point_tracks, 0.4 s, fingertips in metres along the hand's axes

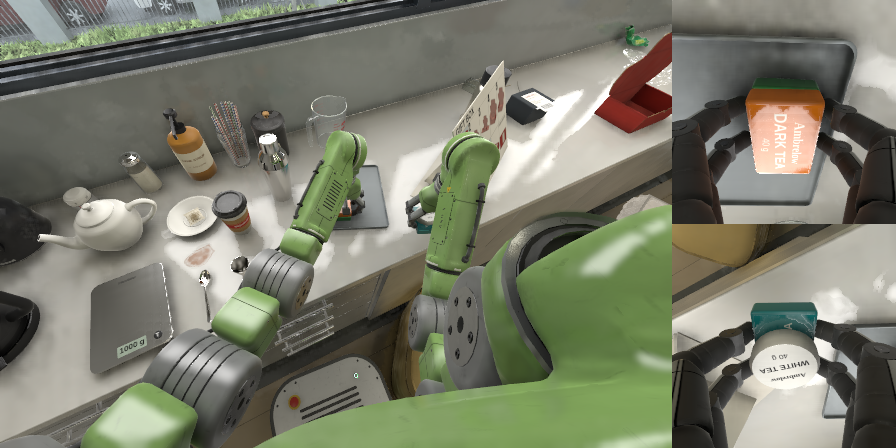R 242 -16 704, 0 41 91, -100 3 -2, 45, tips 18 -30 146, 18 31 146, -18 31 146, -18 -30 145. L 18 -51 795, -1 42 91, -100 4 -3, 60, tips 18 38 147, 18 -37 146, -18 -38 147, -18 37 146. Base. Head -20 56. Camera 655, 0 -56 -83
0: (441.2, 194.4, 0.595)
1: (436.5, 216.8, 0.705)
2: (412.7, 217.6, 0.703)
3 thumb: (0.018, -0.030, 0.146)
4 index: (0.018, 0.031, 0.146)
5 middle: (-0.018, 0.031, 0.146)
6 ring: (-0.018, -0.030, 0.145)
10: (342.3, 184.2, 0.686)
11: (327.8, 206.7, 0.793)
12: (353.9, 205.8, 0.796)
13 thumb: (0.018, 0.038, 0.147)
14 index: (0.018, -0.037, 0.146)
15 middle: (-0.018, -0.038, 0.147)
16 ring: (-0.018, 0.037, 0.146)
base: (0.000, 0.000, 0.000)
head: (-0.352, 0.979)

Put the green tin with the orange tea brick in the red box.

0: (441.3, 194.3, 0.595)
1: (433.9, 216.8, 0.704)
2: (415.4, 217.5, 0.703)
3 thumb: (0.018, 0.004, 0.130)
4 index: (0.018, -0.019, 0.119)
5 middle: (-0.018, -0.017, 0.121)
6 ring: (-0.018, 0.017, 0.121)
10: (342.1, 184.2, 0.685)
11: (331.8, 206.5, 0.793)
12: (349.5, 205.8, 0.795)
13 thumb: (0.018, 0.025, 0.147)
14 index: (0.018, -0.025, 0.146)
15 middle: (-0.018, -0.025, 0.147)
16 ring: (-0.018, 0.025, 0.146)
